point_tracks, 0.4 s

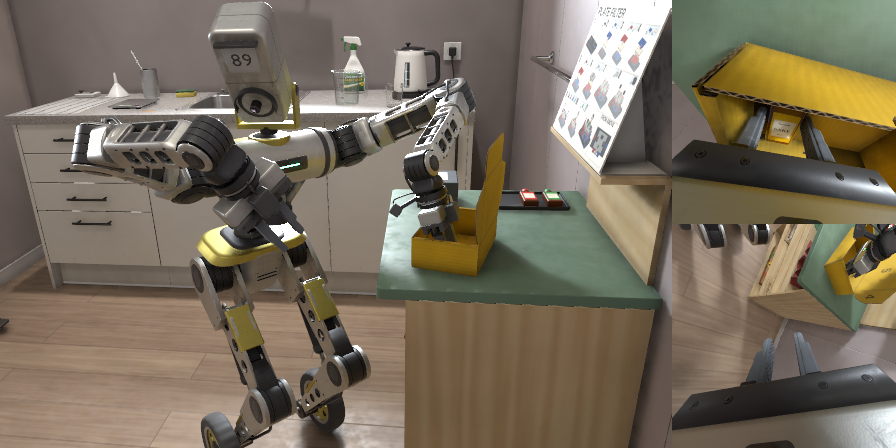R -77 18 909, 50 62 60, 65 -73 21, 28. L 253 68 1238, 35 91 20, 42 -35 84, 48. Base. Camera 1348, -4 -93 -37
0: (242.3, 184.8, 0.836)
1: (276.9, 245.4, 0.904)
2: (297.1, 223.2, 0.914)
10: (433.4, 203.4, 1.213)
11: (454.3, 247.9, 1.267)
12: (446.6, 260.2, 1.209)
base: (0.000, 0.000, 0.000)

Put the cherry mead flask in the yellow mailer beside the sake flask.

0: (242.5, 184.6, 0.837)
1: (277.1, 245.2, 0.904)
2: (297.2, 223.1, 0.914)
10: (431.8, 179.7, 1.196)
11: (453.1, 225.8, 1.250)
12: (445.2, 237.2, 1.192)
